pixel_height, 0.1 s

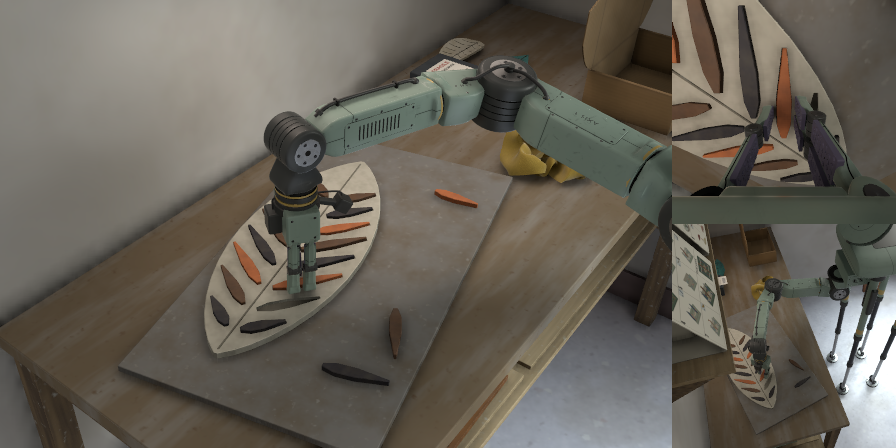R -53 871 1003, 0 100 0, 28 0 -96, 27. Base. Camera 917, 0 61 79, 100 -1 0

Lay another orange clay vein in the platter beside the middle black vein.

R297267059500501500505 B500500500
